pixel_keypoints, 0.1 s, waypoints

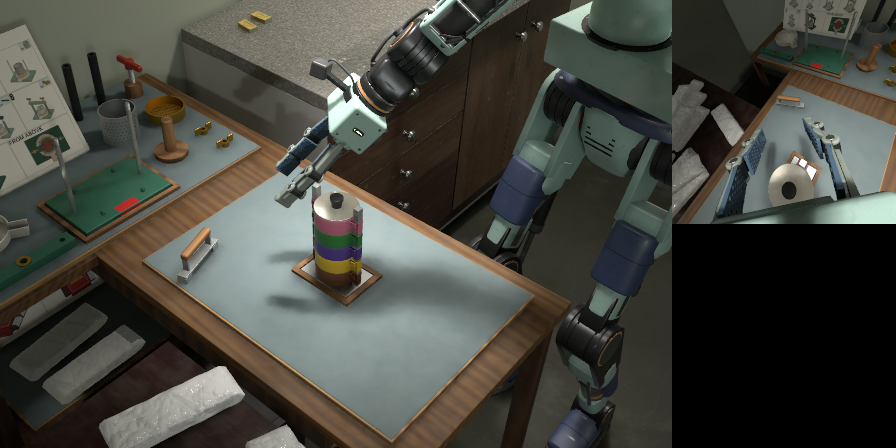R -71 -69 1229, -66 59 47, -4 -66 75, 67. Base. Camera 955, 0 -76 -65

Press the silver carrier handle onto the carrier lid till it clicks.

R441392504382485510408418524 B500500500
